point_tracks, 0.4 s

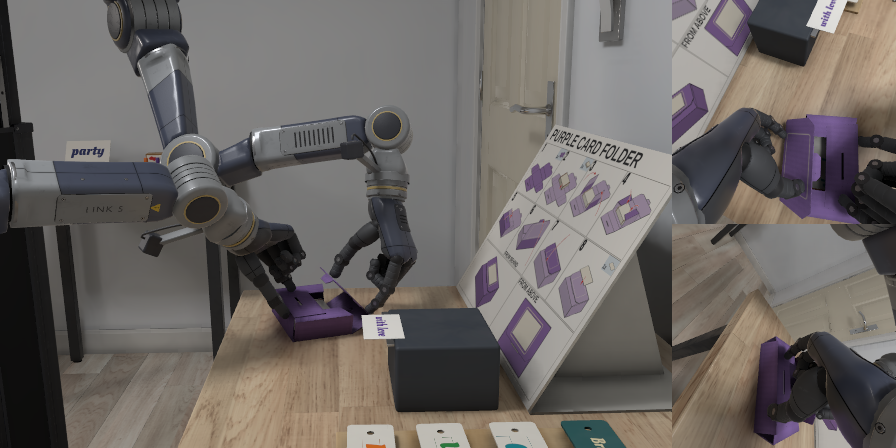R -74 104 1000, 47 85 26, 10 -34 93, 47, tips 10 5 124, 15 91 125, 7 44 74, -10 40 66, -21 38 59. L 31 94 1018, -54 80 25, -64 -59 49, 45, tips 15 -4 124, 18 -84 126, 6 -44 74, -10 -40 66, -21 -39 60. Base. Camera 363, -2 -97 -22
0: (241.1, 224.7, 0.969)
1: (279.1, 306.6, 0.968)
2: (287.3, 286.0, 1.031)
3: (0.010, 0.005, 0.124)
4: (0.015, 0.091, 0.125)
5: (0.007, 0.044, 0.074)
6: (-0.010, 0.040, 0.066)
7: (-0.021, 0.038, 0.059)
10: (403.1, 221.9, 0.987)
11: (341.6, 273.9, 1.034)
12: (370.9, 302.5, 1.002)
13: (0.015, -0.004, 0.124)
14: (0.018, -0.084, 0.126)
15: (0.006, -0.044, 0.074)
16: (-0.010, -0.040, 0.066)
17: (-0.021, -0.039, 0.060)
base: (0.000, 0.000, 0.000)

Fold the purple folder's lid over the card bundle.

0: (239.5, 224.7, 0.966)
1: (278.0, 306.0, 0.968)
2: (284.3, 286.8, 1.028)
3: (0.010, 0.007, 0.124)
4: (0.016, 0.088, 0.125)
6: (-0.010, 0.040, 0.065)
10: (406.7, 228.1, 0.987)
11: (341.1, 274.5, 1.035)
12: (370.3, 306.4, 1.006)
13: (0.016, -0.003, 0.125)
14: (0.017, -0.088, 0.126)
15: (0.006, -0.044, 0.075)
